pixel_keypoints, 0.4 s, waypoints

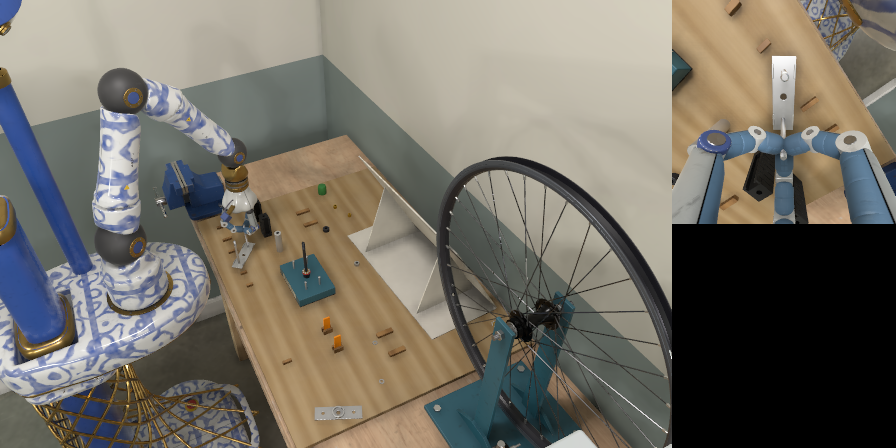R -251 19 1600, 3 78 62, -72 -42 56, 1, tips 0 -8 132, 6 4 131, -8 5 133. Base. Camera 1140, -4 -75 -66

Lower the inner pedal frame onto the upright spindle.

R401442485408497488406494485t500508495i491495493m512493491 B500500500
